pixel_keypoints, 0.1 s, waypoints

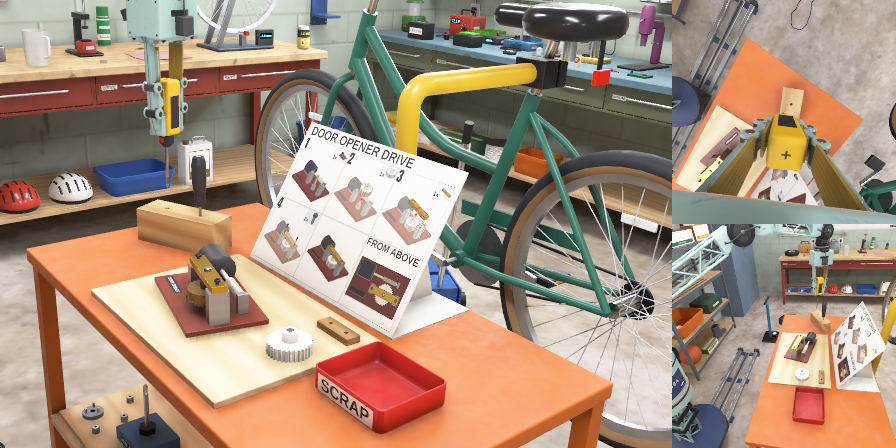R -336 -205 1555, -4 94 33, 44 -28 85, 41. Camera 1474, 4 -94 -35

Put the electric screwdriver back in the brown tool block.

R328275523322367527338359521
